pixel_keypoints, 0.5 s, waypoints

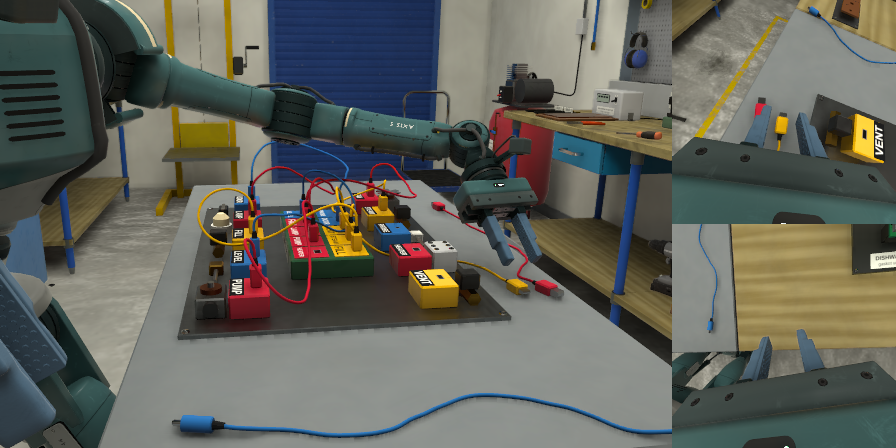R -131 65 255, 40 84 37, 30 26 -92, 36. L 263 43 875, 24 82 -52, -95 8 -31, 36. Base. Camera 336, 0 -96 -27

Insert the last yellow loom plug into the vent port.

R080344500 L647473510663575512690571509
